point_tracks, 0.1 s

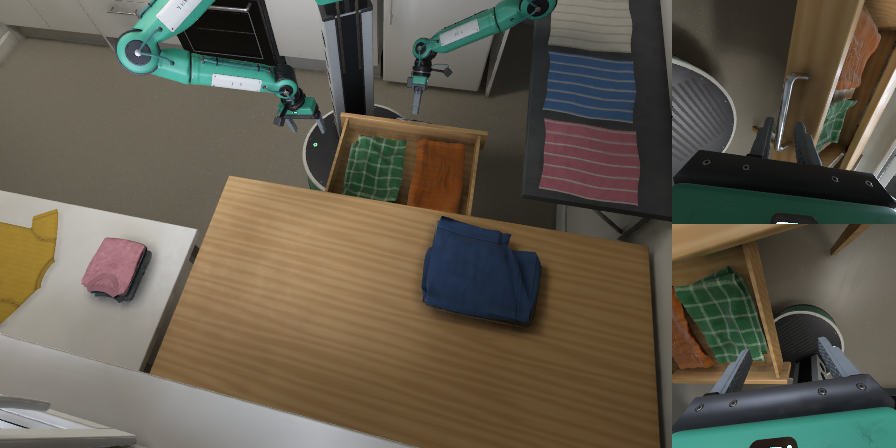R -89 -308 1380, 27 45 85, -93 -9 35, 90. L 290 -413 1560, -10 93 35, -25 32 -91, 28. Base. Camera 1984, -9 -43 -90
0: (294.2, 101.9, 1.278)
1: (323.2, 127.7, 1.360)
2: (292.2, 127.2, 1.399)
10: (420.2, 75.1, 1.518)
11: (414.1, 110.2, 1.538)
12: (415.1, 109.2, 1.582)
base: (0.000, 0.000, 0.000)

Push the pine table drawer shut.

10: (419.3, 79.0, 1.524)
11: (413.4, 114.0, 1.543)
12: (414.3, 112.9, 1.588)
